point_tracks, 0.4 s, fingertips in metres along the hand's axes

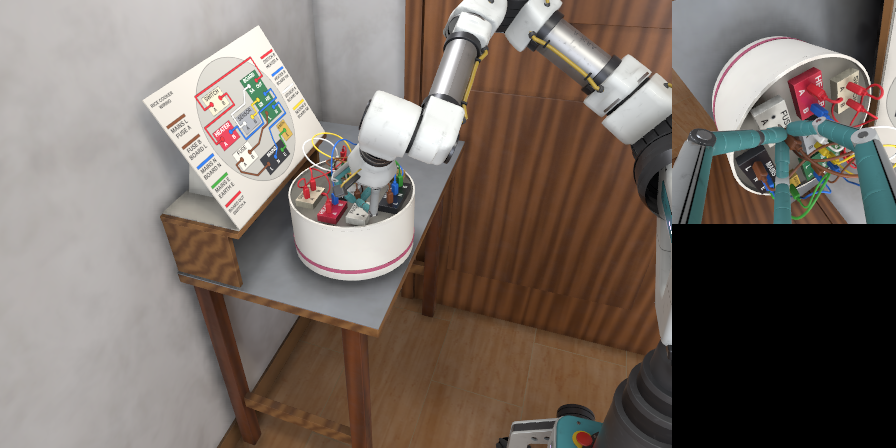R 45 -47 1044, -10 34 93, -26 -92 31, 3, tips 0 -3 196, 10 4 198, -9 3 198. Base. Camera 1553, -7 -79 -61
0: (367.9, 172.8, 0.932)
1: (359.6, 204.4, 1.041)
2: (356.3, 193.7, 1.048)
3 thumb: (0.000, -0.003, 0.196)
4 index: (0.010, 0.004, 0.198)
5 middle: (-0.009, 0.003, 0.198)
base: (0.000, 0.000, 0.000)

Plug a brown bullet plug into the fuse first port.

0: (366.8, 180.4, 0.936)
1: (358.7, 209.0, 1.047)
2: (355.9, 199.5, 1.052)
3 thumb: (0.000, 0.000, 0.195)
4 index: (-0.009, 0.000, 0.191)
5 middle: (0.010, -0.001, 0.191)
